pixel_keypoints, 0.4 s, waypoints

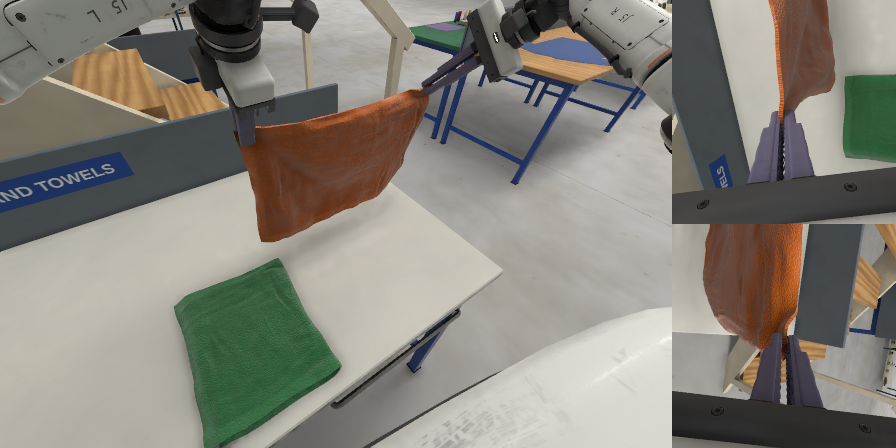R 214 -314 620, -58 18 79, -38 -92 -8, 7. L -152 -149 458, -21 33 92, 48 85 -19, 3. Base. Head -24 46. Camera 1365, 0 -70 -72

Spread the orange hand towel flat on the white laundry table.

R640277548593335542588315542 L408338568419411557415399554 B500500500 E502500
